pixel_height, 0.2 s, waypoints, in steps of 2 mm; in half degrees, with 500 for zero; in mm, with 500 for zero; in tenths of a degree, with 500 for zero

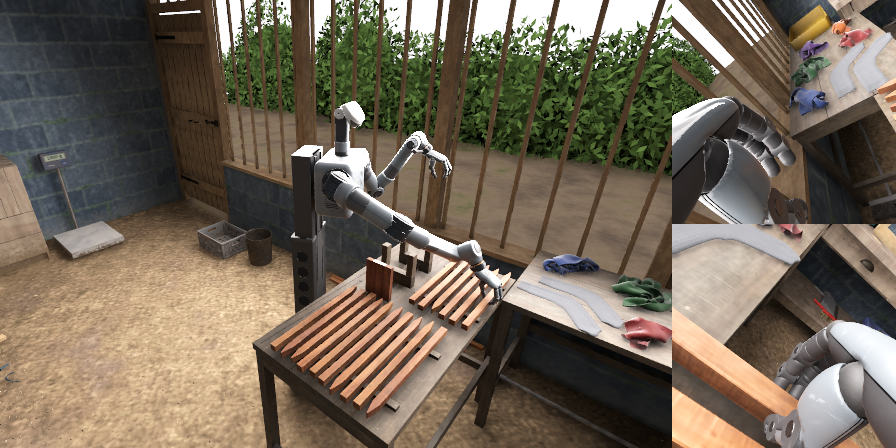R 640 977 1301, 0 100 0, 76 -1 -65, 19, tips 17 30 122, 25 66 124, 6 66 123, -14 66 121. L 540 646 1892, 17 98 -9, -88 20 43, 32, tips 17 -23 123, 26 -71 125, 6 -71 124, -15 -72 121. Base. Camera 1815, 0 44 90, 100 0 0

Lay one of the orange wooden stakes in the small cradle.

R488296420500500500485t504530488i498479493m500490497r501493498 L439174585500500500501t500500500i500500500m500500500r500500500 B500500500
